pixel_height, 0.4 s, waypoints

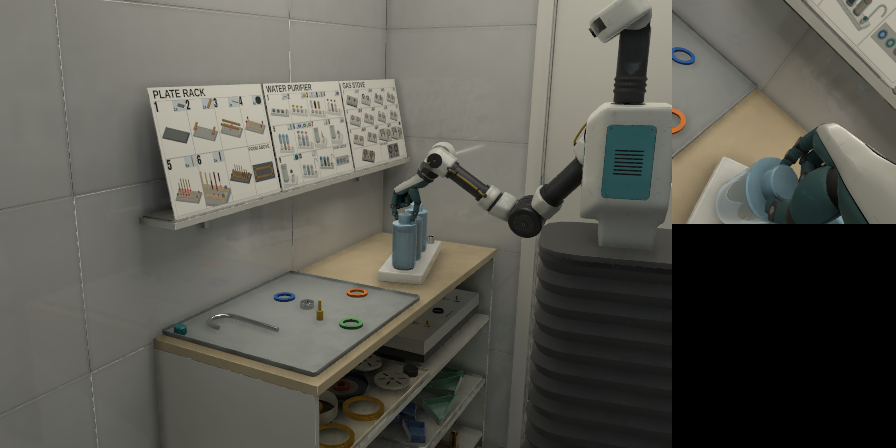R 214 450 1953, 0 100 -1, -90 0 43, 20, tips 15 23 124, 15 72 126, 7 44 64, -10 42 57, -22 41 52. Base. Camera 654, 0 24 97, 100 0 0

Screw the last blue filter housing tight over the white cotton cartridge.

R404216203501608500485t502514497i502481495m500500500r499501499l500500500 B500500500
